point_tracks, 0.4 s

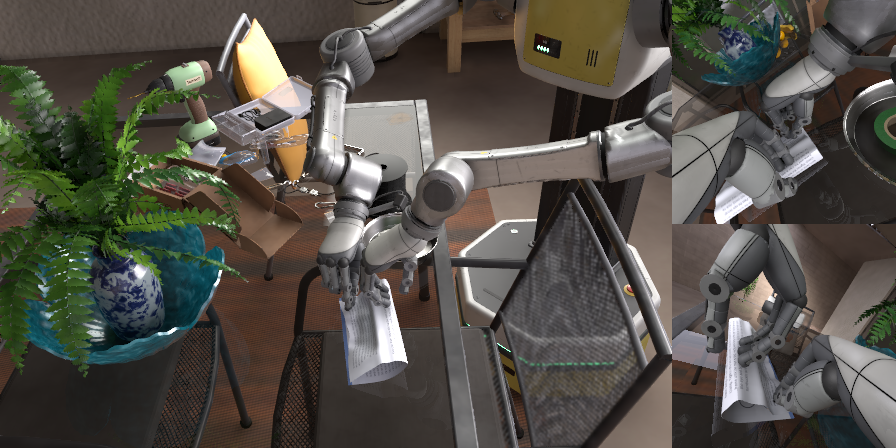R 24 138 1154, 9 96 26, -47 27 -84, 0, tips 18 49 133, 18 59 137, 7 49 68, -11 46 61. L 100 113 1107, 21 77 60, 98 -20 -8, 16, tips 16 -34 134, 24 -67 135, 7 -67 135, -11 -67 131. Camera 1554, -8 -78 -61
0: (342.7, 235.9, 1.123)
1: (350.6, 297.2, 1.163)
2: (345.6, 301.2, 1.146)
3: (0.018, 0.049, 0.133)
4: (0.018, 0.059, 0.137)
5: (0.007, 0.049, 0.068)
6: (-0.011, 0.046, 0.061)
10: (381.2, 235.8, 1.035)
11: (402.8, 286.0, 1.106)
12: (382.2, 290.0, 1.109)
13: (0.016, -0.034, 0.134)
14: (0.024, -0.067, 0.135)
15: (0.007, -0.067, 0.135)
16: (-0.011, -0.067, 0.131)

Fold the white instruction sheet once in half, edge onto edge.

0: (343.2, 238.3, 1.126)
1: (351.1, 299.2, 1.166)
2: (346.2, 303.4, 1.149)
3: (0.019, 0.059, 0.129)
4: (0.021, 0.038, 0.129)
10: (393.4, 253.0, 1.058)
11: (413.7, 300.9, 1.130)
12: (393.5, 304.7, 1.133)
13: (0.015, -0.034, 0.134)
14: (0.025, -0.067, 0.135)
16: (-0.012, -0.067, 0.131)
